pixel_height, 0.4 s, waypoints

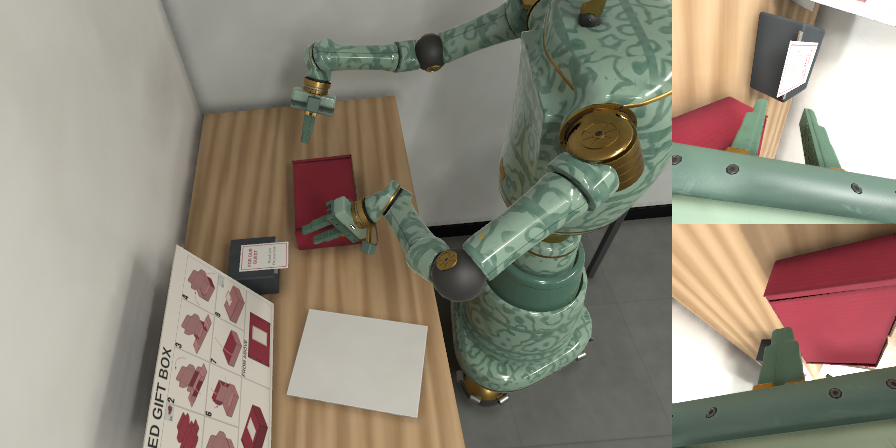R -157 952 1058, -29 83 -48, 95 30 -7, 0. L -133 982 761, -88 47 -1, -47 -88 -3, 36. Base. Camera 1099, -6 78 62, 100 8 0

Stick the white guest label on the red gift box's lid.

R304136151501483505500 L306243111496497509500 B500500500
